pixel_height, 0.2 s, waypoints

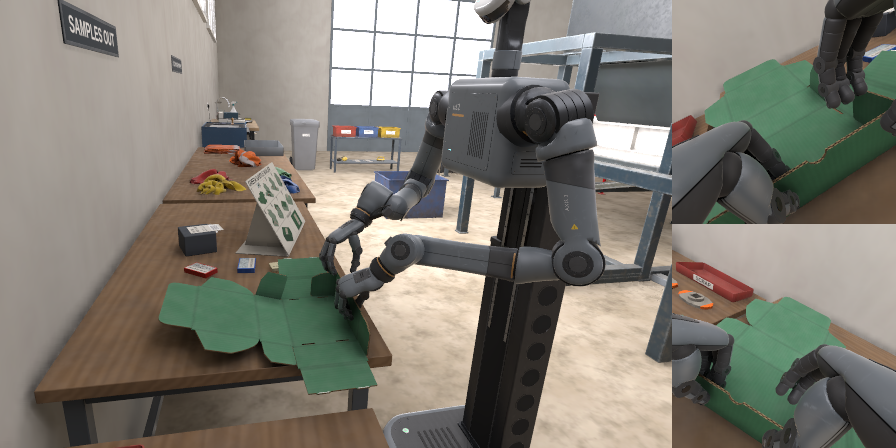R 36 451 1047, 5 97 -25, -95 -3 -30, 40, tips 17 19 123, 26 75 125, 6 75 124, -15 76 121. L 52 514 944, -6 97 25, 99 2 16, 0, tips 17 -33 122, 23 -47 123, 6 -47 122, -13 -46 120. Base. Camera 563, 1 30 95, 100 -4 0

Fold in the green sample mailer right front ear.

R341268111500499500500t500500500i500500500m500501500r500500500 L348310039500500499500t503479492i499512494m500503498r500501499
